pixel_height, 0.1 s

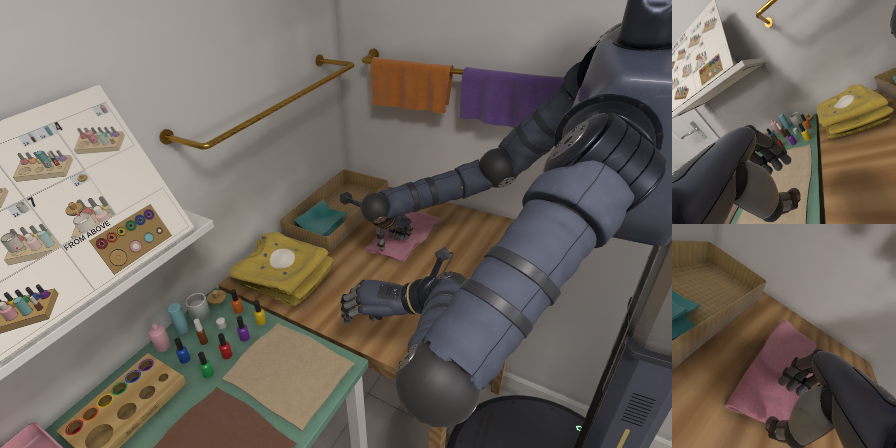R 81 813 1054, -6 99 9, 58 -4 81, 43, tips 15 18 124, 21 76 125, 4 76 125, -12 76 122, -28 78 109. L -1 720 696, -36 89 27, 88 42 -21, 32, tips 15 -24 124, 21 -70 126, 4 -70 125, -13 -71 122, -28 -73 109. Base. Camera 858, -5 58 82, 100 8 0

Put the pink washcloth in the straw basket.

R387236057497499501501t500499500i500500500m500500500r500500499l500500500 L362310138t500501501i500500500m500500500r500500500l500500500 B500500500
